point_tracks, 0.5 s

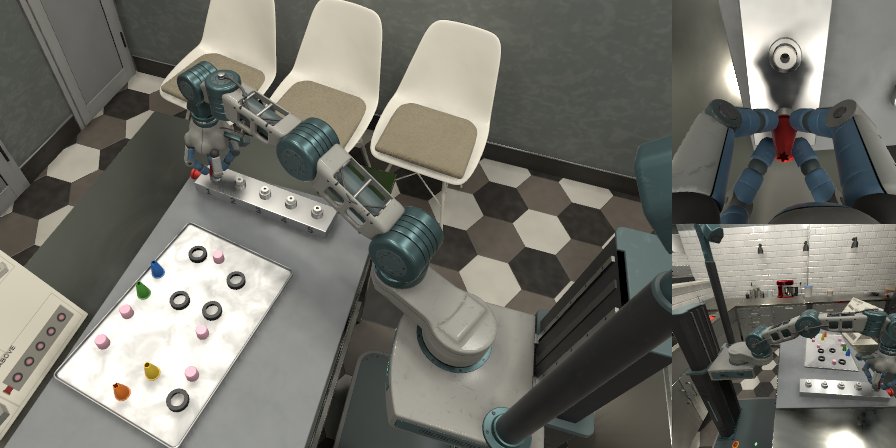R -308 -144 1235, -9 58 81, -92 26 -28, 24, tips 0 -21 157, 21 0 157, 0 22 157, -22 0 157. Base. Camera 993, 5 -60 -79
0: (207.5, 131.2, 1.138)
1: (222.0, 164.1, 1.241)
2: (204.7, 168.0, 1.228)
3: (0.000, -0.021, 0.157)
4: (0.021, 0.000, 0.157)
5: (0.000, 0.022, 0.157)
6: (-0.022, 0.000, 0.157)
base: (0.000, 0.000, 0.000)

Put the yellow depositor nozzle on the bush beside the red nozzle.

0: (205.4, 122.1, 1.107)
1: (222.3, 155.8, 1.213)
2: (199.3, 160.6, 1.196)
3: (0.000, -0.028, 0.157)
4: (0.029, 0.000, 0.157)
5: (0.000, 0.028, 0.157)
6: (-0.029, 0.000, 0.157)
